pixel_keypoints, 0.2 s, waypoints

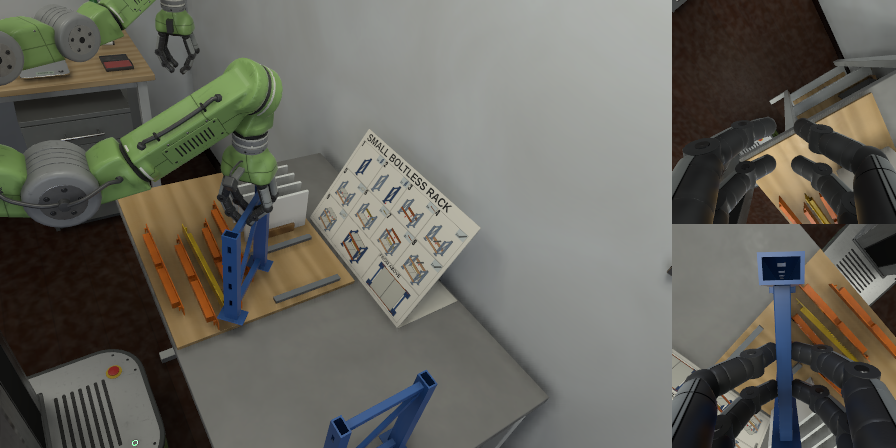R -166 -22 885, -14 74 66, -96 -26 8, 6, tips 18 -10 145, 18 11 146, -18 11 146, -18 -10 146. L -430 -434 1279, -13 75 65, 99 11 6, 14, tips 18 15 147, 18 -15 147, -18 -14 147, -18 15 146. Base. Camera 872, 13 -74 -65

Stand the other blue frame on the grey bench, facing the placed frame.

R434435475435516475427509479t500521488i500467480m500467480r500533480 L339195500351264500335261500t500500500i500500500m500500500r500500500 B500500500
